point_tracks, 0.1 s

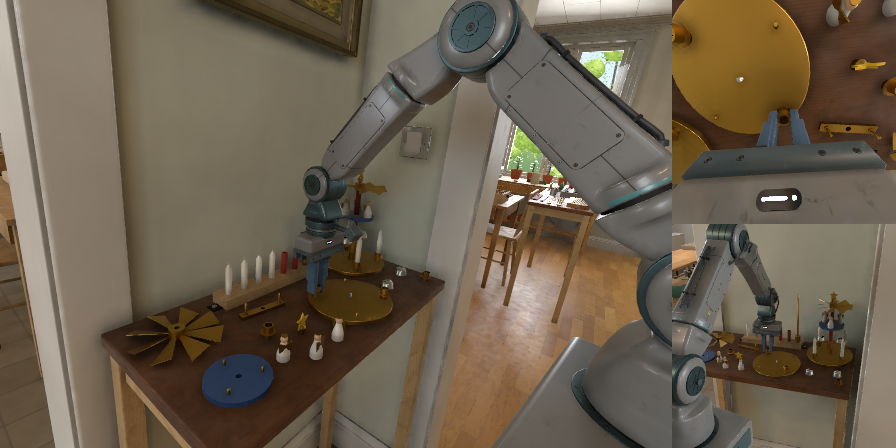R -43 134 726, -9 96 28, -61 17 -78, 17. Base. Camera 369, 9 -96 -27
0: (319.9, 232.0, 0.693)
1: (320.8, 281.8, 0.740)
2: (309.8, 287.1, 0.712)
base: (0.000, 0.000, 0.000)

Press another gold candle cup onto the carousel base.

0: (319.4, 237.5, 0.696)
1: (317.9, 288.0, 0.737)
2: (311.9, 290.9, 0.721)
